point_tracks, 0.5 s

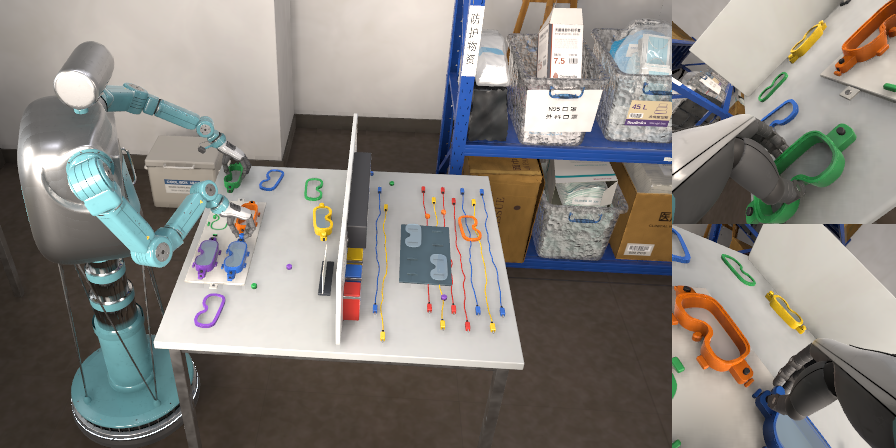R -319 32 2337, 0 79 61, 99 -10 13, 12, tips 15 31 124, 21 57 125, 4 59 125. L -389 -196 2687, -1 80 60, -100 -4 4, 42, tips 15 -17 124, 21 -74 125, 4 -75 125. Base. Camera 1483, 1 -80 -60
0: (237.7, 203.6, 2.264)
1: (236.1, 232.8, 2.335)
2: (245.5, 231.8, 2.339)
3: (0.015, 0.031, 0.124)
4: (0.021, 0.057, 0.125)
5: (0.004, 0.059, 0.125)
10: (232.8, 146.1, 2.614)
11: (227.4, 172.4, 2.688)
12: (243.3, 173.0, 2.685)
13: (0.015, -0.017, 0.124)
14: (0.021, -0.074, 0.125)
15: (0.004, -0.075, 0.125)
base: (0.000, 0.000, 0.000)

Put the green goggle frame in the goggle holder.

0: (236.9, 205.0, 2.267)
1: (237.1, 233.8, 2.339)
2: (243.0, 233.1, 2.342)
3: (0.016, 0.039, 0.122)
4: (0.021, 0.052, 0.124)
5: (0.004, 0.057, 0.125)
10: (232.8, 146.1, 2.614)
11: (229.5, 172.5, 2.688)
12: (241.2, 173.0, 2.686)
13: (0.016, -0.026, 0.123)
14: (0.021, -0.069, 0.124)
15: (0.004, -0.071, 0.124)
